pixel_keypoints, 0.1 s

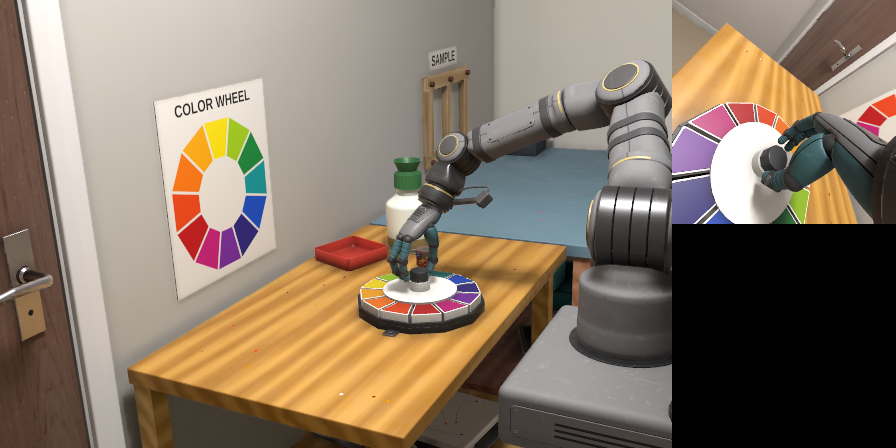R 141 81 1379, 6 95 30, -86 20 -47, 41, tips 12 12 104, 18 66 106, 3 65 105. Base. Camera 552, -6 -96 -29

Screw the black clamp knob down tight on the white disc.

R580471500586562507577578492t500500500i500500500m500500500
